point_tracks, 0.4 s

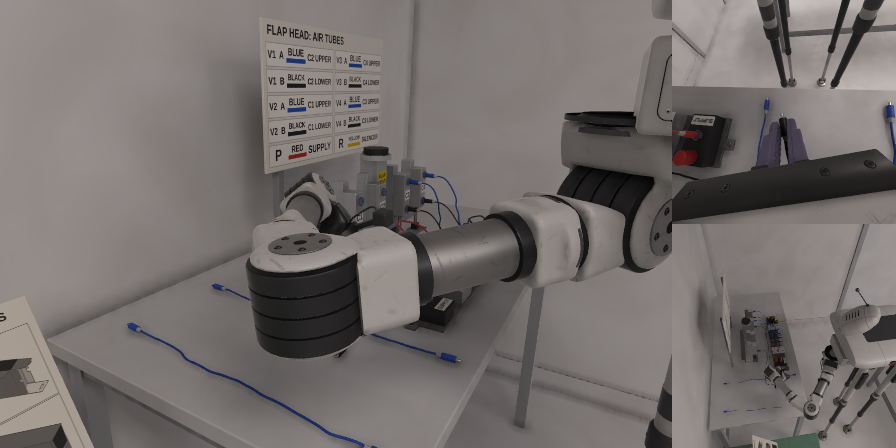R 97 134 753, 62 78 5, -27 27 -92, 10. Base. Camera 1300, 1 -96 -28
0: (349.5, 248.3, 0.747)
1: (397.1, 302.6, 0.767)
2: (394.3, 310.8, 0.739)
base: (0.000, 0.000, 0.000)

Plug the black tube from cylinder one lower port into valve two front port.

0: (385.9, 190.4, 0.770)
1: (413.3, 255.0, 0.793)
2: (410.6, 258.9, 0.775)
